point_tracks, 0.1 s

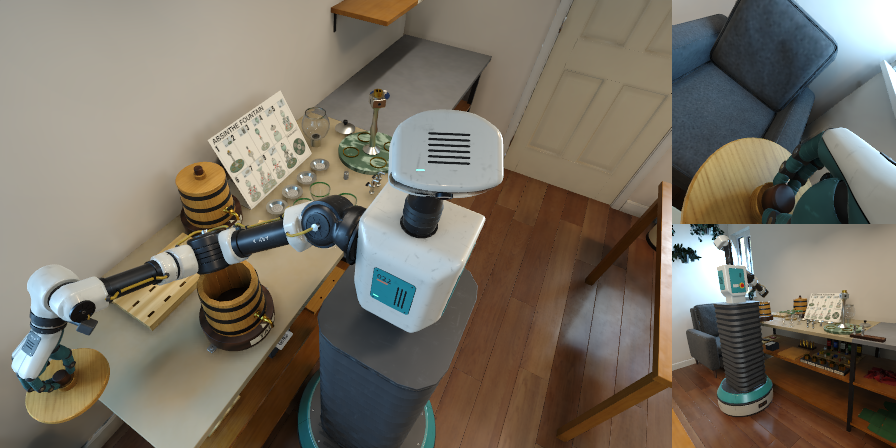R -588 325 811, -4 68 74, -50 63 -60, 19, tips 17 29 125, 20 64 125, 4 62 125, -10 40 66, -22 39 60. Base. Camera 1857, 3 -67 -74
0: (28.0, 351.5, 0.722)
1: (67.9, 367.7, 0.823)
2: (50.8, 383.7, 0.799)
3: (0.017, 0.029, 0.125)
4: (0.020, 0.064, 0.125)
5: (0.004, 0.062, 0.125)
6: (-0.010, 0.040, 0.066)
7: (-0.022, 0.039, 0.060)
base: (0.000, 0.000, 0.000)

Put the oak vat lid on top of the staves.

0: (39.3, 355.9, 0.690)
1: (75.8, 374.9, 0.786)
2: (66.7, 386.4, 0.770)
3: (0.018, 0.051, 0.117)
4: (0.020, 0.049, 0.120)
5: (0.004, 0.055, 0.122)
6: (-0.010, 0.041, 0.066)
7: (-0.021, 0.039, 0.060)
